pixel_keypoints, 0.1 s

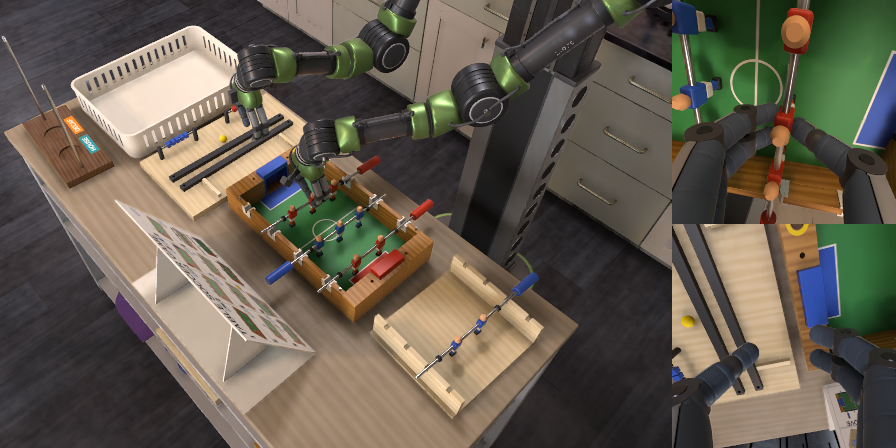R -212 -243 1464, 1 64 77, 58 62 -52, 43, tips 0 -30 145, 12 30 146, -12 29 147. L -57 -67 1451, 10 66 74, -70 -48 53, 8, tips 0 12 144, 12 -12 147, -12 -13 147. Base. Camera 2056, 1 -62 -78

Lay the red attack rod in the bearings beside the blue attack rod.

R410298500409345501423367499t500501500i500500500m500500500 L467406500474456499479460501t500478489i500521490m500522489 B500500500
